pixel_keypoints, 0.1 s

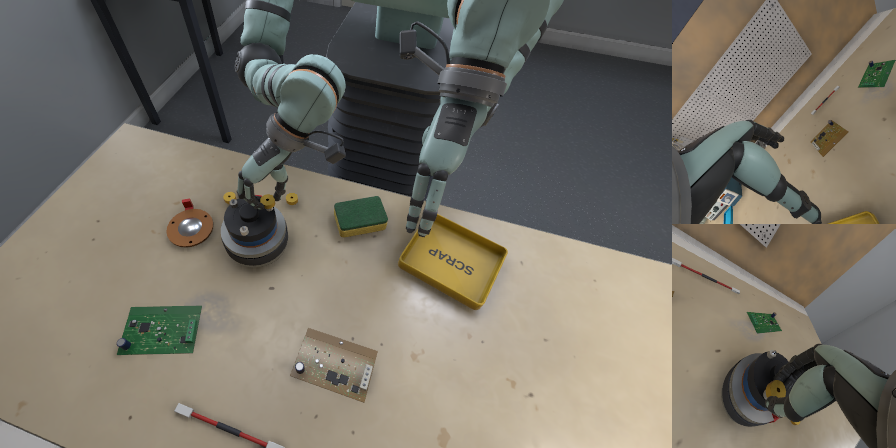R -116 -42 623, -1 57 82, -90 34 -25, 18, tips 13 23 104, 18 54 105, 4 54 105. L 106 -36 443, -1 57 82, 32 -78 54, 81, tips 13 10 103, 18 -89 104, 3 -90 105. Base. Camera 1353, 2 -57 -82

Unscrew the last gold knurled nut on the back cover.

R419384500437458496425465503t503528488i499481492m501491496 L613334500 B500500500
